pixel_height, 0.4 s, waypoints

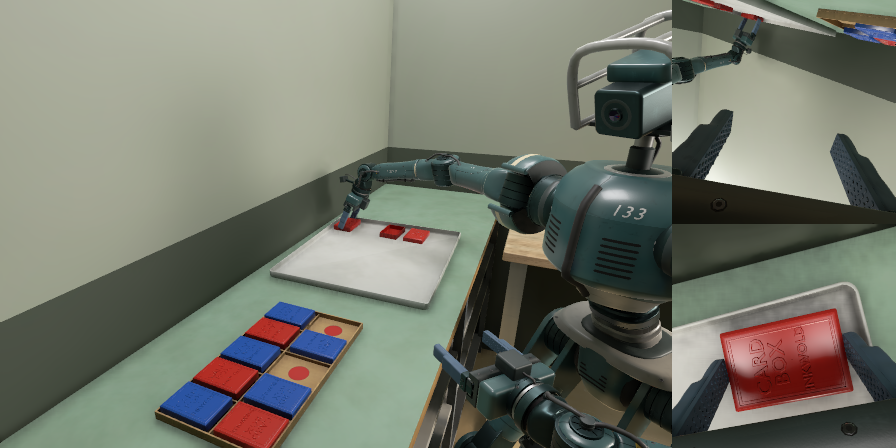R 43 519 1476, -34 93 17, 44 0 90, 98. L 206 409 561, -38 0 93, -93 0 -38, 85. Base. Camera 549, 0 34 94, 100 0 0

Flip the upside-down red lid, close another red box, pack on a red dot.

R346212064502500499489 L464345139500500500500 B500500500
